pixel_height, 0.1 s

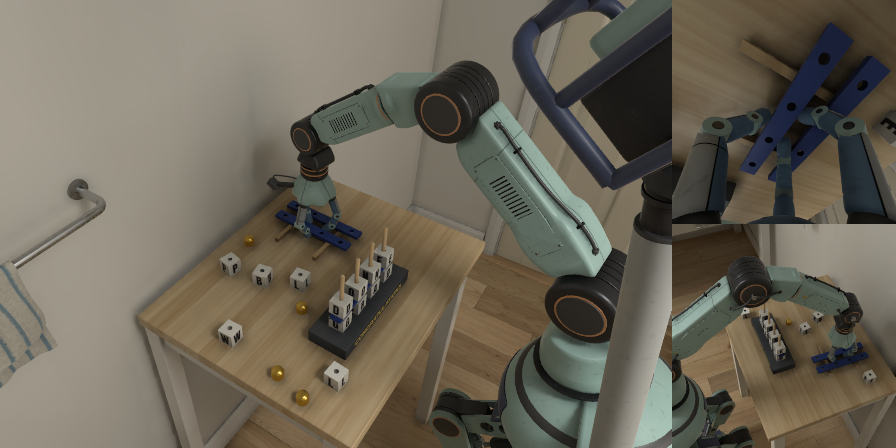R -26 857 970, 0 100 0, 56 0 83, 36, tips 0 -25 147, 23 13 147, -23 13 147. Base. Camera 880, 2 66 75, 100 -3 0

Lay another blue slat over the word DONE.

R313225023500500500483t500503500i496497500m502499499
